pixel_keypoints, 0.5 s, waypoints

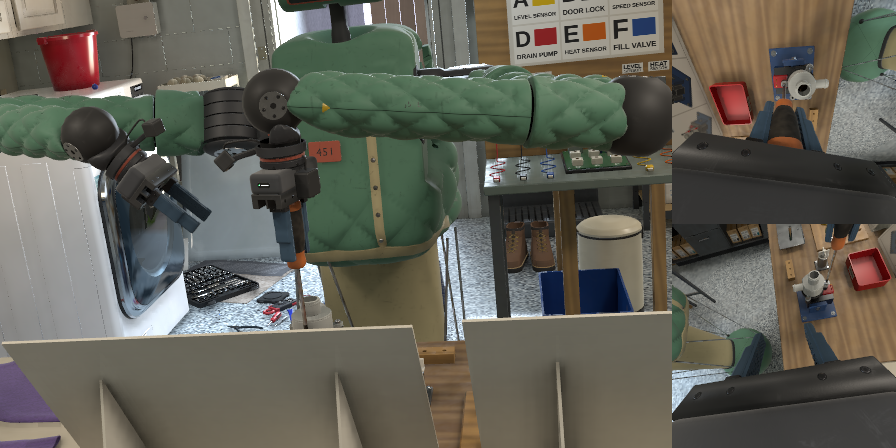R -219 -10 1417, 78 62 7, -14 28 -95, 55. L -58 35 1269, 12 96 26, 45 -29 85, 29. Camera 584, -12 -96 -27

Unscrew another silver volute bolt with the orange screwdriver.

R300418500367480500354498500 L447410501466533484451535517
